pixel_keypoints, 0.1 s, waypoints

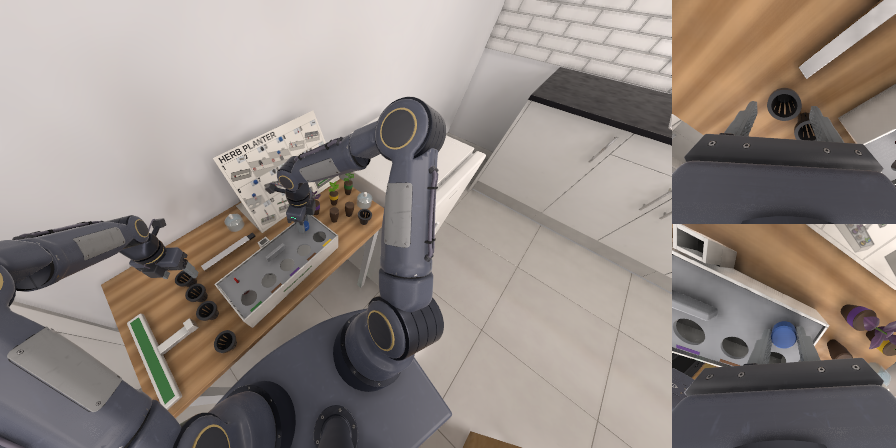R -110 1 760, 0 59 81, 22 -79 58, 35. L -473 152 678, 0 59 81, 100 -3 3, 76. Base. Camera 710, 0 -59 -81

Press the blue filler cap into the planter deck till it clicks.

R463467511466510515469495506 L318545500 B500500500
